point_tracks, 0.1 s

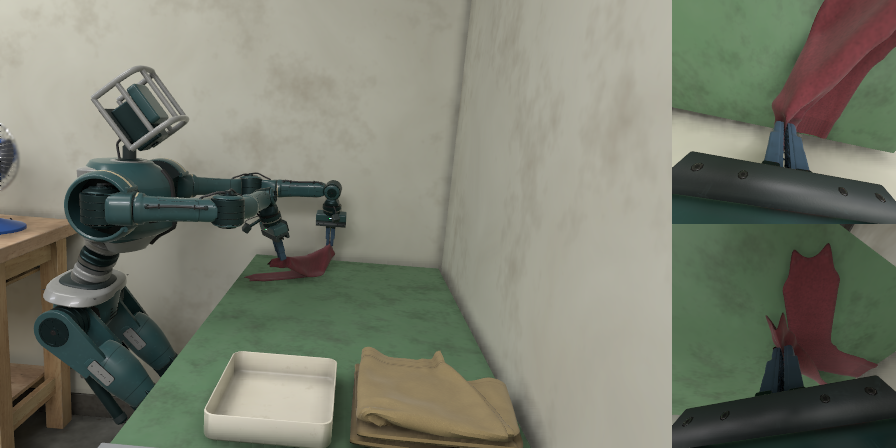R -180 106 1764, 22 90 37, -55 -20 81, 4. L -23 69 2014, -6 92 39, -100 -8 3, 4. Base. Camera 551, 7 -98 -20
0: (271.2, 222.2, 1.719)
1: (282.4, 255.8, 1.755)
2: (279.0, 254.0, 1.774)
10: (330.6, 211.7, 1.967)
11: (325.7, 241.0, 2.014)
12: (332.1, 241.4, 2.014)
base: (0.000, 0.000, 0.000)

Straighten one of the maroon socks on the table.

0: (271.6, 222.5, 1.719)
1: (282.8, 256.2, 1.754)
2: (279.3, 254.3, 1.774)
10: (331.0, 212.1, 1.967)
11: (325.8, 241.3, 2.014)
12: (332.4, 241.8, 2.014)
base: (-0.020, -0.003, 0.000)
